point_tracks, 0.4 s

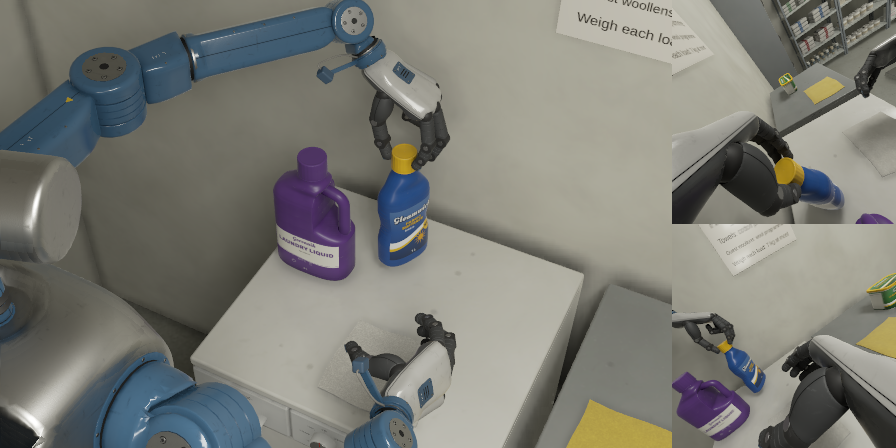R 90 190 1655, -35 -30 89, 92 -29 26, 108, tips 21 2 177, 30 131 178, 5 131 178, -17 131 172, -39 132 153. L 130 -130 1839, 2 75 67, -92 -24 30, 40, tips 23 -33 177, 33 -93 178, 9 -95 177, -14 -61 79, -31 -59 72. Camera 2354, -2 -70 -71
0: (418.6, 366.6, 1.548)
1: (353.5, 348.3, 1.638)
2: (422.6, 324.1, 1.672)
3: (0.021, 0.002, 0.177)
4: (0.030, 0.131, 0.178)
5: (0.005, 0.131, 0.178)
6: (-0.017, 0.131, 0.172)
7: (-0.039, 0.132, 0.153)
10: (406.3, 99.9, 1.759)
11: (389.6, 149.7, 1.848)
12: (419.9, 156.7, 1.830)
13: (0.023, -0.033, 0.177)
14: (0.033, -0.093, 0.178)
15: (0.009, -0.095, 0.177)
16: (-0.014, -0.061, 0.079)
17: (-0.031, -0.059, 0.072)

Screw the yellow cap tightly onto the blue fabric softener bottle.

0: (418.6, 366.7, 1.547)
1: (353.3, 348.3, 1.637)
2: (422.6, 324.0, 1.671)
3: (0.022, 0.002, 0.177)
6: (-0.017, 0.132, 0.172)
7: (-0.039, 0.134, 0.153)
10: (380.8, 76.9, 1.805)
11: (370.3, 127.9, 1.891)
12: (393.2, 130.7, 1.881)
13: (0.026, -0.064, 0.169)
14: (0.031, -0.074, 0.172)
15: (0.009, -0.083, 0.173)
16: (-0.015, -0.061, 0.079)
17: (-0.030, -0.059, 0.073)
